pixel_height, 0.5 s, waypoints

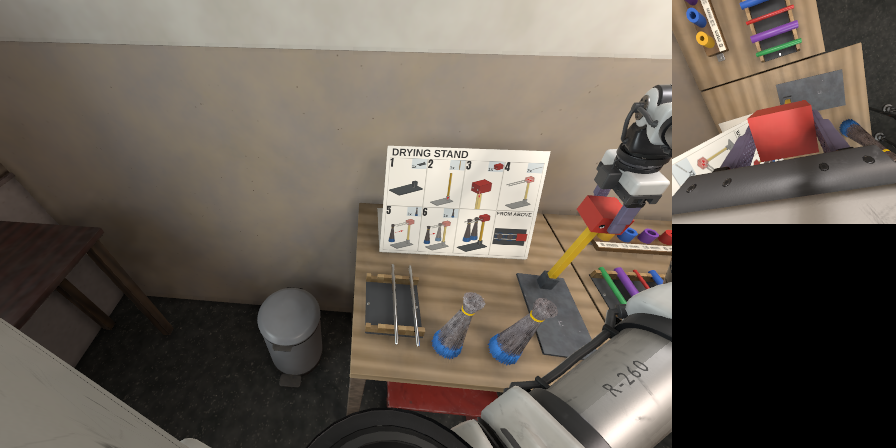R 555 422 446, 17 99 -3, -14 0 -99, 70. Base. Camera 685, 0 71 70, 100 0 0

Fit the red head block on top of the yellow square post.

R605213263500500500514 B500500500
